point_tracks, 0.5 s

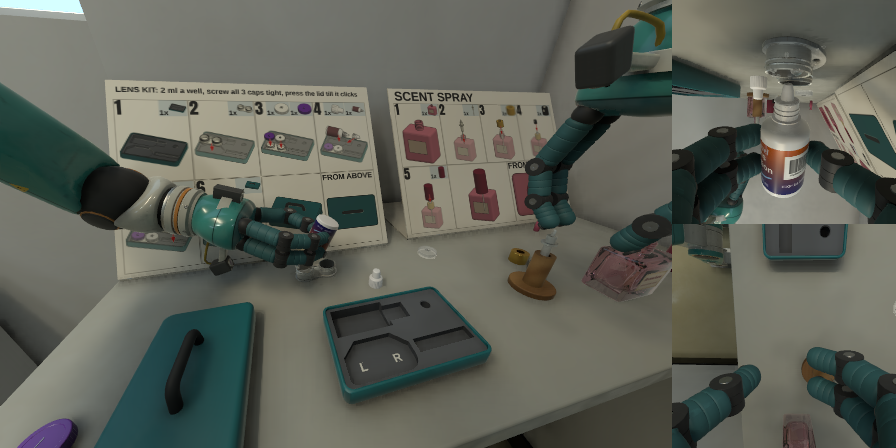R 228 -2 200, 0 90 43, -30 -41 86, 32, tips 0 -25 145, 12 24 147, -12 24 147. L -28 17 310, 96 20 22, -11 -43 89, 26, tips 0 22 145, 12 -21 146, -12 -21 146. Base. Head -14 26. Camera 216, 0 -90 -44
0: (678.7, 57.6, 0.149)
1: (632.2, 234.5, 0.178)
2: (556.8, 210.8, 0.223)
3: (0.000, -0.025, 0.145)
4: (0.012, 0.024, 0.147)
5: (-0.012, 0.024, 0.147)
10: (222.7, 217.6, 0.284)
11: (314.4, 228.0, 0.330)
12: (315.4, 244.0, 0.290)
13: (0.000, 0.022, 0.145)
14: (0.012, -0.021, 0.146)
15: (-0.012, -0.021, 0.146)
base: (0.000, 0.000, 0.000)
head: (-0.249, 0.450)

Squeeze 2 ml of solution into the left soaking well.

0: (678.7, 57.6, 0.149)
1: (632.4, 234.6, 0.178)
2: (556.7, 210.7, 0.223)
3: (0.000, -0.026, 0.146)
10: (222.7, 217.6, 0.284)
11: (314.6, 230.3, 0.324)
12: (315.2, 241.2, 0.296)
13: (0.000, 0.009, 0.140)
14: (0.012, -0.013, 0.144)
15: (-0.012, -0.010, 0.143)
head: (-0.249, 0.448)
